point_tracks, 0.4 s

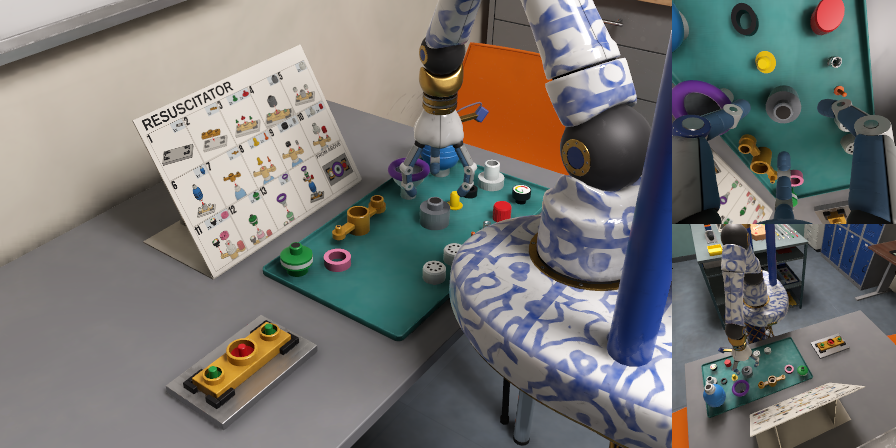R 184 -77 1450, 3 83 56, -5 56 -82, 85, tips 0 -51 147, 44 25 147, -44 25 147. Base. Camera 833, -3 -83 -55
0: (437.9, 121.9, 1.383)
1: (433.8, 166.2, 1.494)
2: (436.8, 196.1, 1.407)
3: (0.000, -0.051, 0.147)
4: (0.044, 0.025, 0.147)
5: (-0.044, 0.025, 0.147)
base: (0.000, 0.000, 0.000)

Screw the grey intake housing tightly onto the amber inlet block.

0: (438.2, 130.1, 1.394)
1: (434.0, 173.2, 1.505)
2: (436.9, 203.6, 1.419)
base: (0.000, 0.000, -0.001)
